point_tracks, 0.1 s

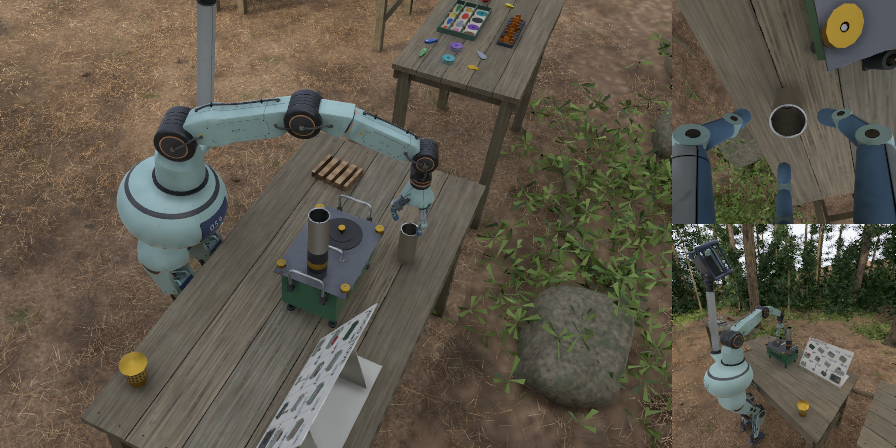R 233 -11 1972, -5 70 71, -26 -70 67, 85, tips 0 -50 147, 44 25 147, -44 26 146. Base. Camera 1575, 5 -70 -71
0: (417.8, 189.9, 1.886)
1: (418.4, 231.5, 1.937)
2: (406.4, 207.3, 2.007)
3: (0.000, -0.050, 0.147)
4: (0.044, 0.025, 0.147)
5: (-0.044, 0.026, 0.146)
base: (0.000, 0.000, 0.000)

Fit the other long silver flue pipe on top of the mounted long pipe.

0: (416.0, 194.8, 1.905)
1: (416.7, 235.9, 1.956)
2: (404.9, 211.7, 2.026)
